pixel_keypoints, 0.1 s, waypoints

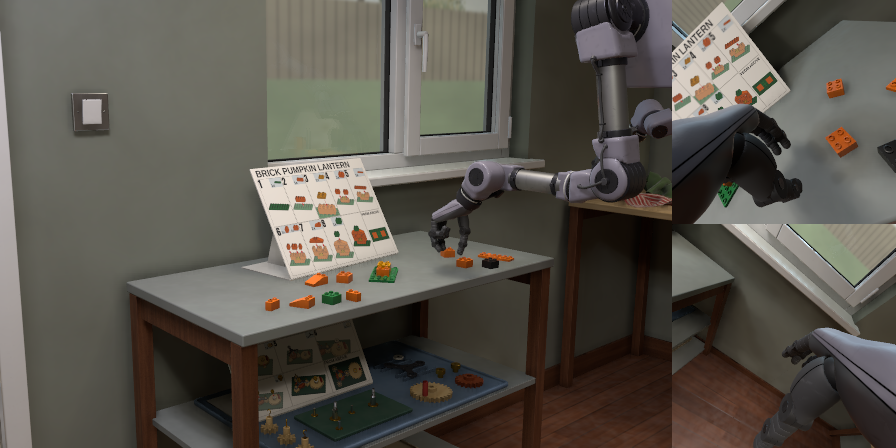R 852 -146 2325, 0 98 18, -64 -14 75, 96, tips 15 -12 123, 26 105 124, 5 106 125, -16 106 122, -40 102 103. L 295 62 1932, 0 98 18, 71 13 -69, 42, tips 15 -18 124, 23 -76 125, 5 -75 125, -11 -40 66, -27 -37 60. Base. Camera 477, 0 -98 -18

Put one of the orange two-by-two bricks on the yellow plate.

R774371500 L614466500625537499602531501t500500500i500500500m500500500r500500500l500500499 B511441500
